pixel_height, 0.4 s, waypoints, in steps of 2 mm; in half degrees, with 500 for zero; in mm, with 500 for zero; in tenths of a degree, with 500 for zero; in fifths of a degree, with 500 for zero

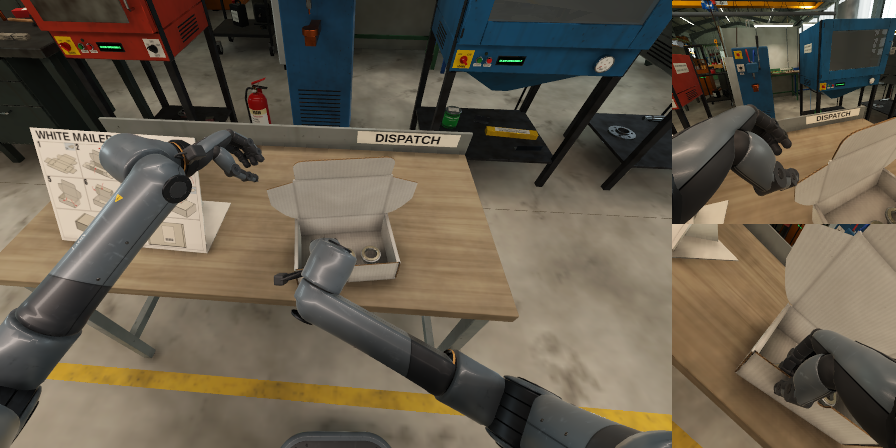R -34 608 362, 0 100 0, -9 1 100, 0, tips 16 40 123, 24 53 124, 6 53 125, -13 54 120. L -174 398 491, 59 79 19, 0 23 -97, 30, tips 16 -23 124, 26 -70 125, 6 -70 125, -15 -71 121. Base. Head 0 50. Camera 1464, 0 77 64, 100 0 0

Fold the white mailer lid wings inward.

R313265429500512501501t506527488i499487494m500490495r500497499 L252166533498500501501t500500500i500500500m500501500r500501500 B500500500 E501500
